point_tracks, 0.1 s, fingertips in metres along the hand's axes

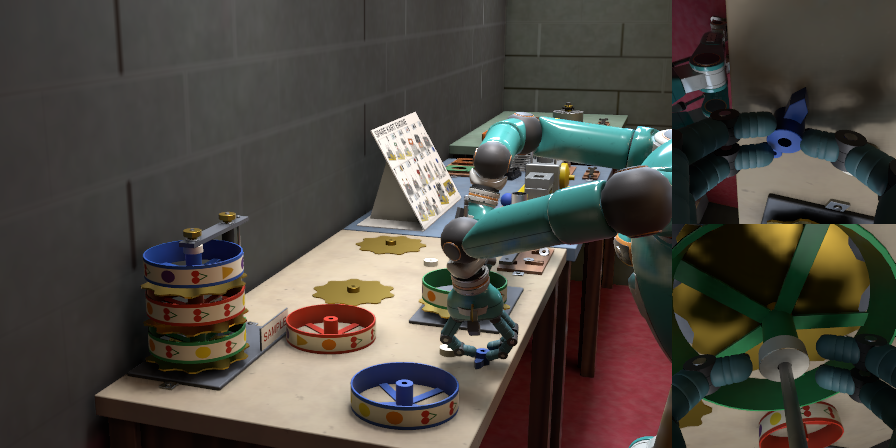R 246 106 1722, -23 97 4, 32 12 -94, 40, tips 0 -29 129, 12 28 131, -12 28 131. L 249 221 1504, 21 84 51, -96 8 28, 15, tips 0 19 130, 12 -13 131, -12 -14 130. Base. Camera 597, -1 -97 -24
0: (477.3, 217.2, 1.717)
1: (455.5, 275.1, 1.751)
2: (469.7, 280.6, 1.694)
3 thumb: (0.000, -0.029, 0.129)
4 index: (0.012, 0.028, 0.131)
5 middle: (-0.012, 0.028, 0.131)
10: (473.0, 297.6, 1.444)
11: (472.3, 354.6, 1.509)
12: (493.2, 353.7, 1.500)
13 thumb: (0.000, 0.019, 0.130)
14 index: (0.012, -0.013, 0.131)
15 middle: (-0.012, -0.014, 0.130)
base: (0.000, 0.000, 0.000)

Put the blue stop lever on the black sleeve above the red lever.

0: (477.8, 216.3, 1.716)
1: (456.0, 274.2, 1.750)
2: (470.2, 279.6, 1.693)
3 thumb: (0.000, -0.029, 0.130)
4 index: (0.012, 0.029, 0.131)
5 middle: (-0.012, 0.029, 0.131)
10: (472.8, 296.1, 1.445)
11: (476.4, 352.9, 1.508)
12: (488.6, 352.5, 1.503)
13 thumb: (0.000, 0.006, 0.123)
14 index: (0.012, -0.003, 0.126)
15 middle: (-0.012, -0.005, 0.126)
